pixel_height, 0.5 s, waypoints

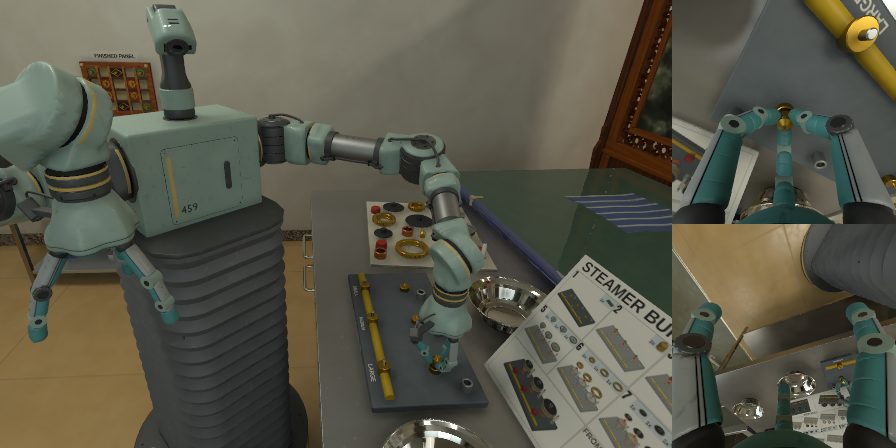R -274 324 410, 0 100 0, 72 0 69, 142, tips 0 -82 147, 71 41 147, -71 41 147. L 216 591 583, 0 100 -1, -95 1 32, 11, tips 0 15 146, 11 -6 145, -12 -6 145. Base. Camera 641, 1 45 89, 100 -2 0

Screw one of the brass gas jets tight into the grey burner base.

R114300317 L437359050500505500489t500499499i499501499m502501499 B500500500
